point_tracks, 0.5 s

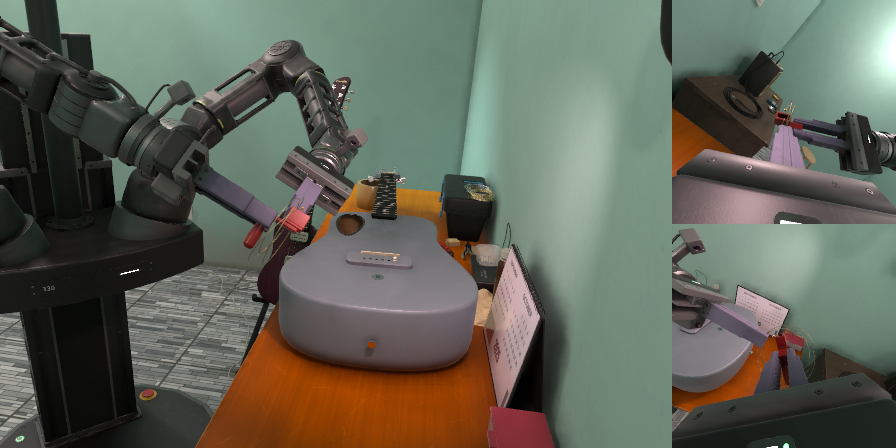R -91 -8 674, 84 53 8, 21 -19 -96, 13. L -56 -15 719, -20 45 -87, -83 -55 -9, 0. Camera 1265, 4 -94 -34
0: (182.2, 166.3, 0.664)
1: (262.5, 219.5, 0.690)
2: (264.7, 214.2, 0.658)
10: (315.1, 179.4, 0.824)
11: (288.0, 208.2, 0.718)
12: (300.3, 216.2, 0.720)

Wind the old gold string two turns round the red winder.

0: (182.4, 166.7, 0.664)
1: (265.2, 215.5, 0.683)
2: (262.5, 218.6, 0.664)
10: (313.4, 177.2, 0.801)
11: (286.1, 206.1, 0.695)
12: (298.0, 215.6, 0.698)
